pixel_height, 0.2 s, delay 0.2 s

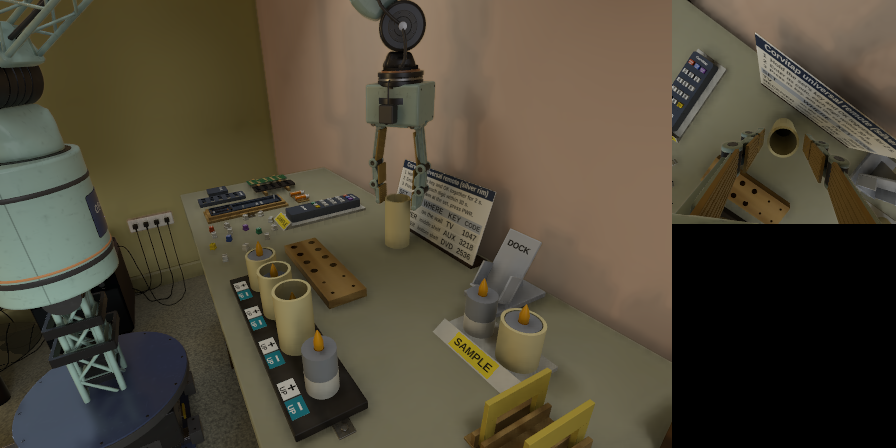R 124 307 798, 0 100 0, 81 0 -58, 76. Base. Camera 430, -2 42 91, 100 6 0

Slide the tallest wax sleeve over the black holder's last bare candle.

R397198115500500500500 B500500500
